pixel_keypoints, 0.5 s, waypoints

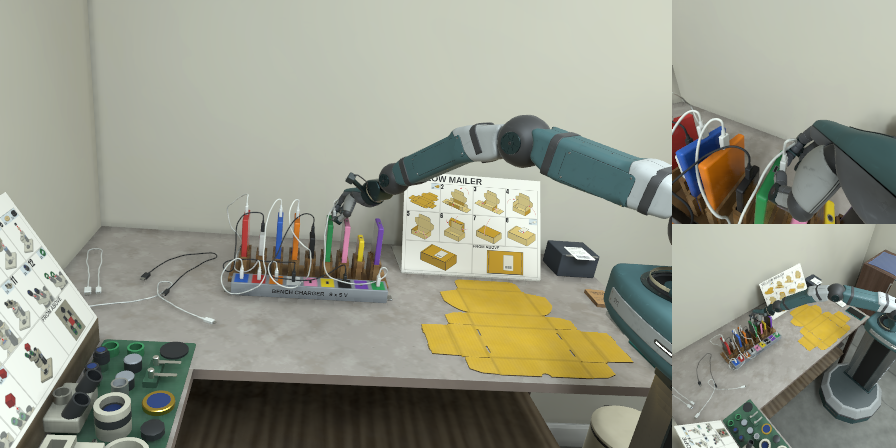R -8 -9 1491, -61 74 28, -9 -41 91, 1, tips 18 35 107, 19 59 108, 7 44 67. Base. Camera 707, 10 -93 -37

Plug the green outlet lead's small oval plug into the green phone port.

R518442499490494501491491496t501505499i501496498m500500500 B500500500
